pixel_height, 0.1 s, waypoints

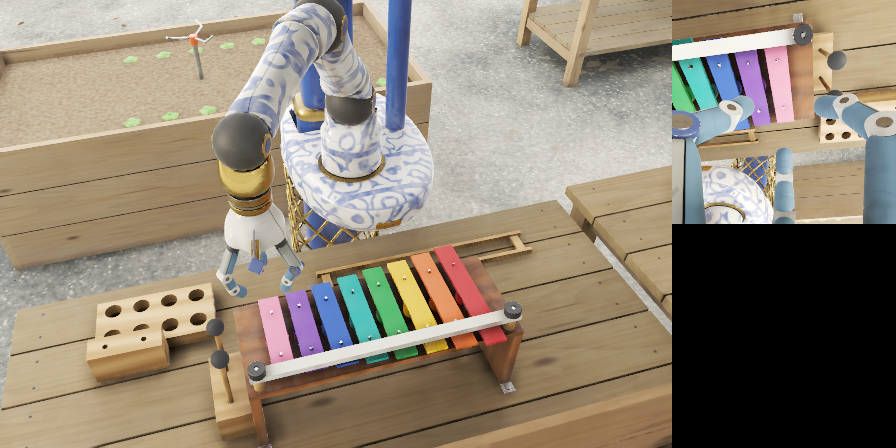R -133 682 634, 0 100 -1, -93 0 38, 59, tips 0 -38 147, 33 19 146, -32 19 146. Base. Camera 1040, -2 67 74, 100 3 0

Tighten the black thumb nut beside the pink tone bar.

R263268367501500500501t500500500i500500500m500500500 B500500500
